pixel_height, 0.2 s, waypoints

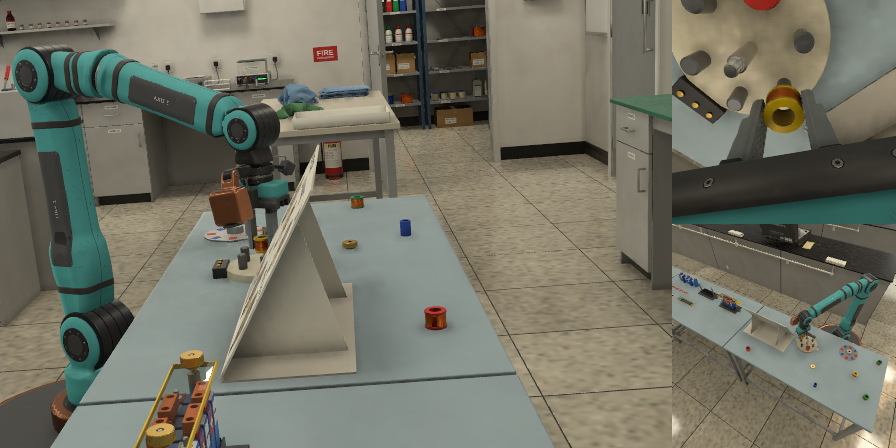R -173 417 1641, 0 100 0, 89 0 -47, 34. Base. Camera 488, -2 23 97, 100 8 0

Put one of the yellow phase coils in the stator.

R262247063500500500490 B500500500
